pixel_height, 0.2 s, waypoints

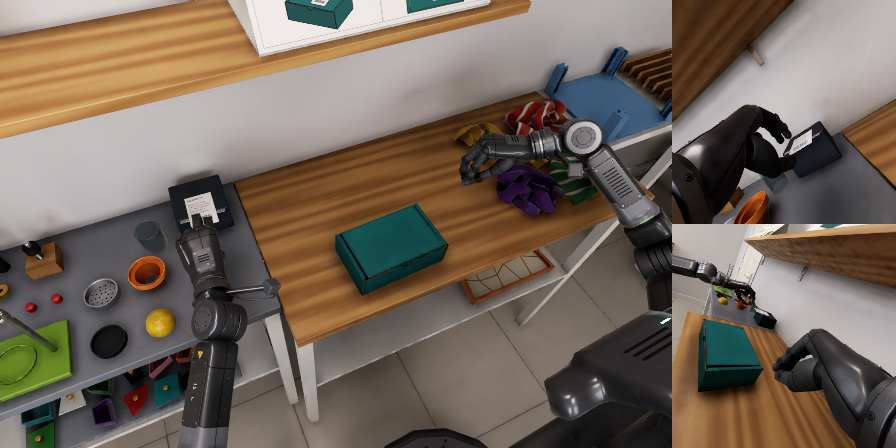R 295 678 620, -51 85 -8, -85 -49 18, 0, tips 15 41 125, 24 50 126, 6 50 126, -10 40 61, -21 40 55. L -253 725 498, -28 64 71, 24 77 -60, 26, tips 15 -26 125, 24 -67 125, 6 -67 125, -10 -40 66, -21 -39 60. Base. Camera 833, 1 81 59, 100 -1 0

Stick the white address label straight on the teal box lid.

R467178155500500500501t500504499i499499499m500499499r500500499l500500501 L207233093t500500500i500500500m500499500r500500500l500500500 B500499500
